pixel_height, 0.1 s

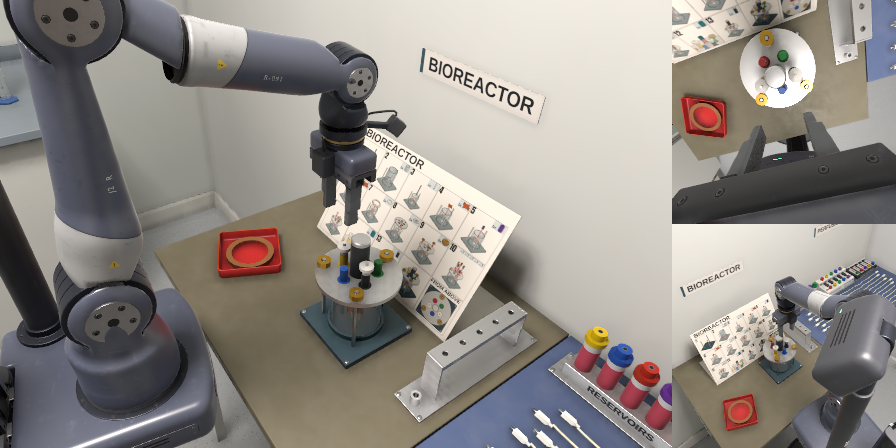R 16 465 658, -1 100 0, 57 0 -82, 50. Base. Camera 772, 1 60 80, 100 -2 0

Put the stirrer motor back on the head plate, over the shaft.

done
